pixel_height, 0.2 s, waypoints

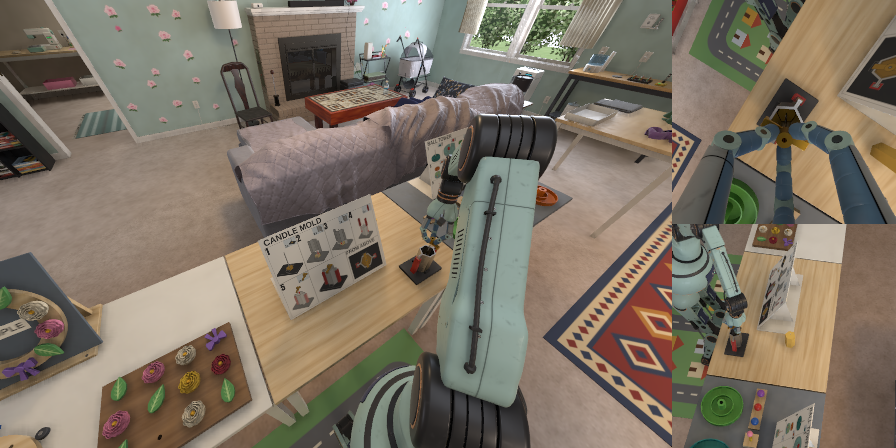R 339 610 532, -7 97 -24, -58 16 80, 14, tips 0 -15 146, 14 7 146, -12 7 145. Base. Camera 784, 0 71 70, 100 0 0

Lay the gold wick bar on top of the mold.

R431239171501502500487t500504498i495496497m504497499
